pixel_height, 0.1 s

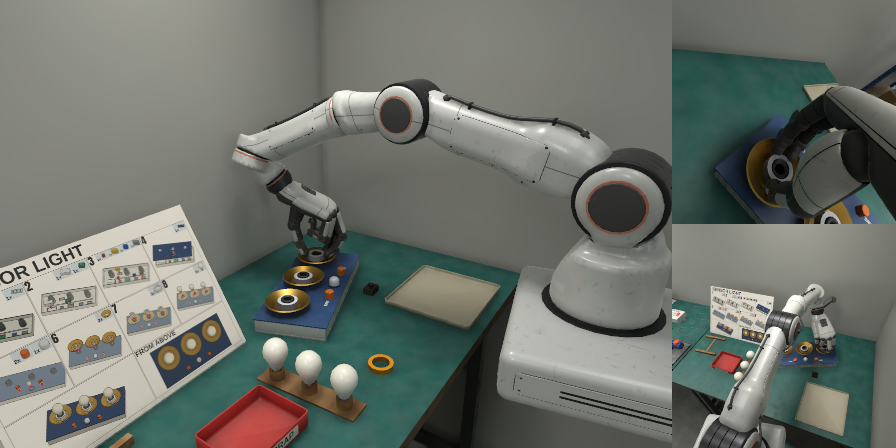R -57 531 1144, 0 100 1, 100 0 8, 33, tips 20 39 176, 34 91 178, 9 94 178, -14 61 79, -31 60 72. Base. Camera 594, 0 37 93, 100 1 0

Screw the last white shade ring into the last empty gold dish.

R315249063499519500485t501508498i500497499m500496499r500500499l501500500 B500500500
